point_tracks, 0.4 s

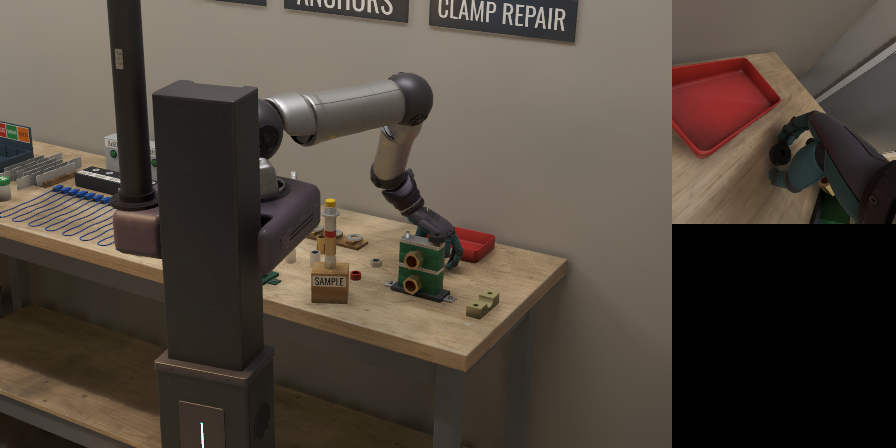R 226 83 2371, -1 93 37, 97 9 -22, 46, tips 15 16 124, 24 77 126, 6 77 125, -10 41 66, -21 39 59. Base. Camera 969, 0 -93 -37
0: (437.6, 210.3, 2.327)
1: (420.8, 258.6, 2.379)
2: (450.1, 261.6, 2.364)
3: (0.015, 0.016, 0.124)
4: (0.024, 0.077, 0.126)
5: (0.006, 0.077, 0.125)
6: (-0.010, 0.041, 0.066)
7: (-0.021, 0.039, 0.059)
base: (0.000, 0.000, 0.000)

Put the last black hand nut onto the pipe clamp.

0: (437.9, 210.3, 2.327)
1: (424.9, 259.0, 2.376)
2: (446.5, 261.1, 2.366)
3: (0.015, 0.026, 0.124)
4: (0.024, 0.068, 0.126)
5: (0.006, 0.068, 0.125)
